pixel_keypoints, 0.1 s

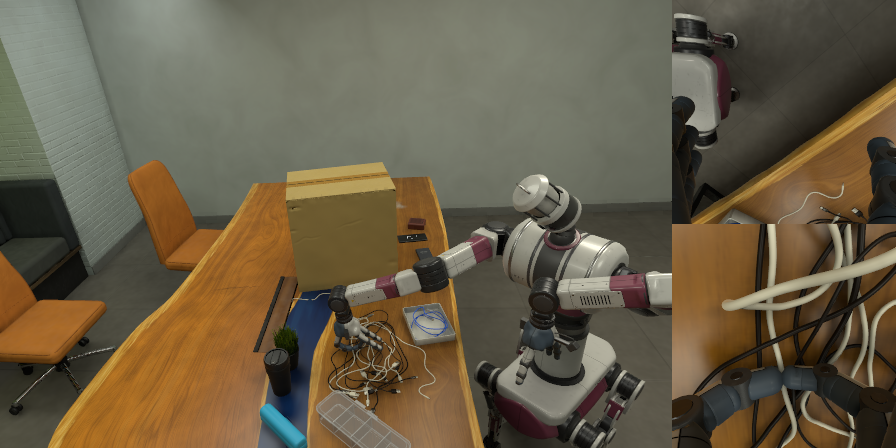R 63 456 1628, 22 87 45, 98 -19 -11, 0, tips 0 -10 129, 23 100 132, 0 6 131, -23 100 132. L 546 384 1230, 10 88 46, -77 36 -52, 126, tips 0 76 145, 23 -74 147, 0 -74 147, -23 -74 147. Camera 1915, -8 -89 -46

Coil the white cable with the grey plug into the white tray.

R509648500514686500519685500t500509495i500494505m500486491r500493506 L702657500
